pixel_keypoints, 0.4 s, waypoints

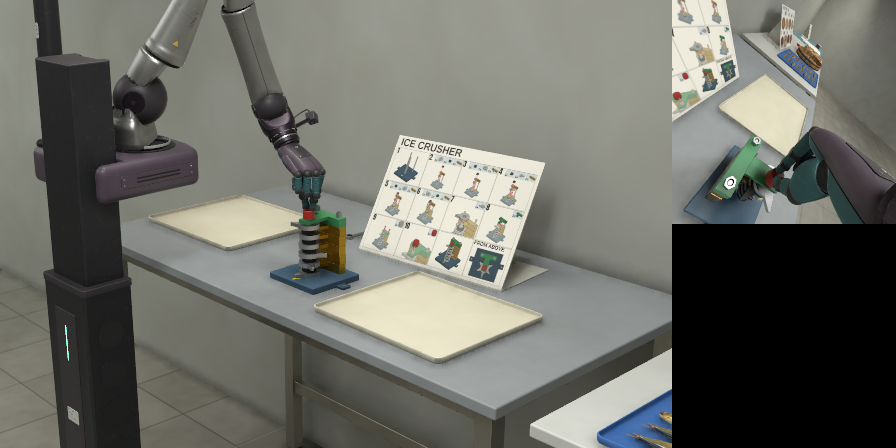R -57 -44 2264, 1 95 30, 68 21 -70, 0, tips 14 35 125, 16 53 126, 6 44 73, -10 40 65, -22 39 59. Base. Camera 813, 0 -95 -30

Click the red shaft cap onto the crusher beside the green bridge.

R471391500468468501476471499t501510497i501491497m500500497r500501497l501500498 B500500500
